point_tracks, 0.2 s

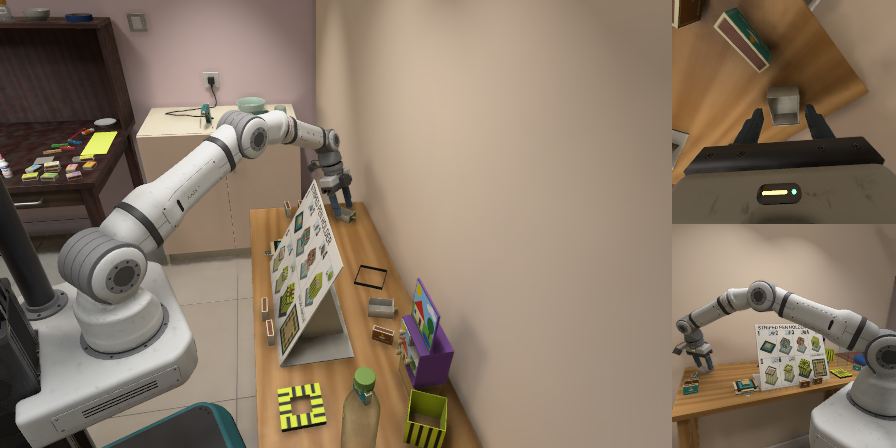R 24 -52 1353, 25 90 36, 55 -44 71, 60. Base. Camera 734, 3 -84 -55
0: (333.1, 172.5, 1.309)
1: (335.6, 212.2, 1.324)
2: (348.7, 202.2, 1.381)
base: (0.000, 0.000, 0.000)

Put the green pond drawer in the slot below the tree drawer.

0: (334.7, 176.6, 1.315)
1: (337.0, 216.0, 1.330)
2: (350.1, 205.9, 1.386)
